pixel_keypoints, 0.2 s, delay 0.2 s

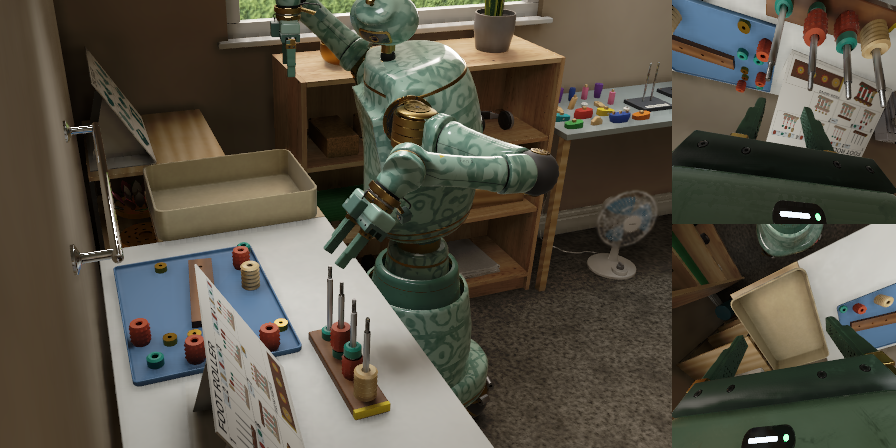R -122 -412 1876, -2 88 48, 16 47 -87, 110. L 2 56 1368, -62 77 14, 37 44 -82, 50. Base. Camera 933, 1 -88 -47

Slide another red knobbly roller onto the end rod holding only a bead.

R452193500450252500455273500 L512451546482534545468508546 B500500500
